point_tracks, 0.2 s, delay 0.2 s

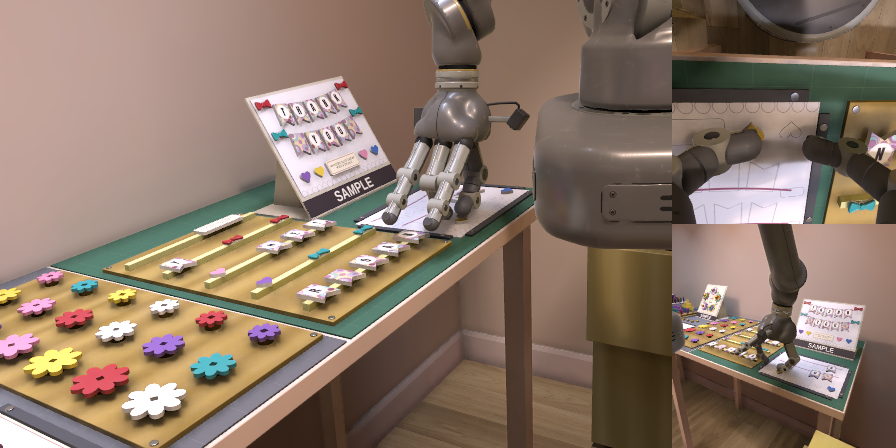R 169 -14 1016, 0 98 18, -59 14 -79, 32, tips 0 -30 161, 30 122 159, 0 25 160, -30 125 157. Camera 321, -9 -95 -30
0: (454.8, 129.5, 0.995)
1: (460.4, 211.1, 1.036)
2: (444.0, 215.8, 0.995)
3: (0.000, -0.030, 0.161)
4: (0.030, 0.122, 0.159)
5: (0.000, 0.025, 0.160)
6: (-0.030, 0.125, 0.157)

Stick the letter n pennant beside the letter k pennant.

0: (454.2, 118.0, 0.984)
1: (460.6, 200.8, 1.026)
2: (439.0, 204.7, 0.991)
3: (0.000, -0.029, 0.158)
4: (0.030, 0.125, 0.157)
6: (-0.030, 0.124, 0.157)
